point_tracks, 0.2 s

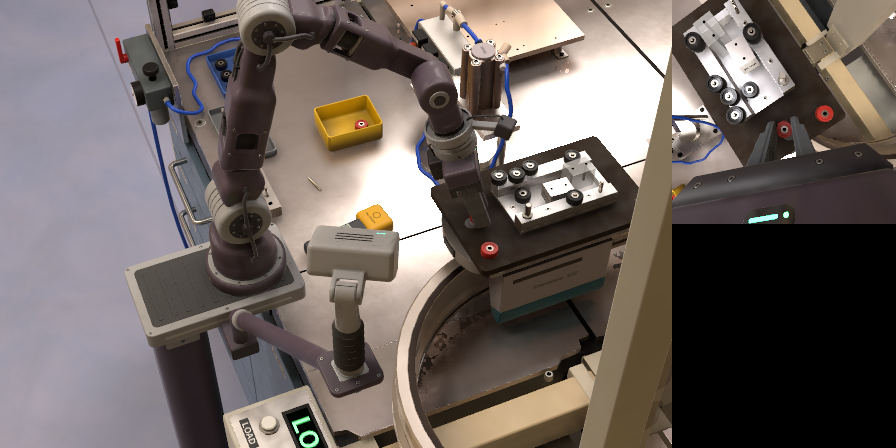R 218 -20 1697, 33 64 70, 1 73 -68, 24. Camera 1457, -4 -68 -74
0: (459.1, 156.1, 1.613)
1: (477.4, 199.7, 1.712)
2: (480.4, 220.7, 1.682)

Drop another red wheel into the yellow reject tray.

0: (451.7, 138.4, 1.604)
1: (471.3, 188.6, 1.695)
2: (472.7, 198.1, 1.681)
